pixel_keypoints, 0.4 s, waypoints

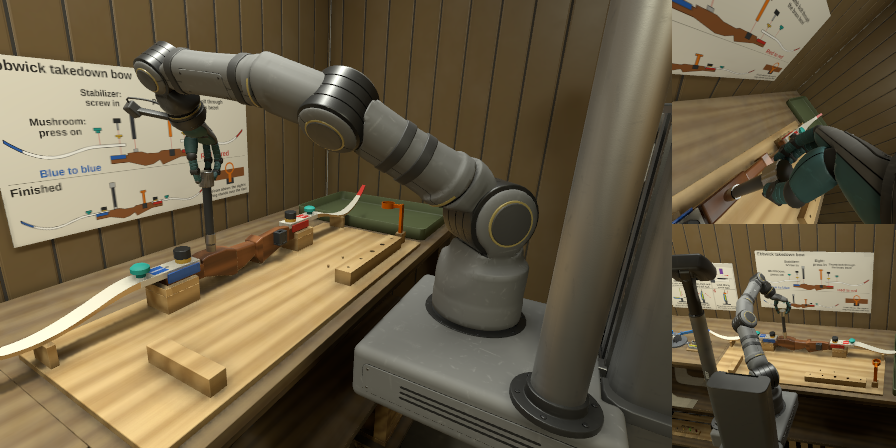R -261 -96 760, -3 96 29, 30 -27 92, 27, tips 12 19 105, 20 57 106, 5 59 105. Base. Camera 388, 3 -96 -29

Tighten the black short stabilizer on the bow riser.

R364334499373430500364425498t501496500i500503500m500502499 B501501500
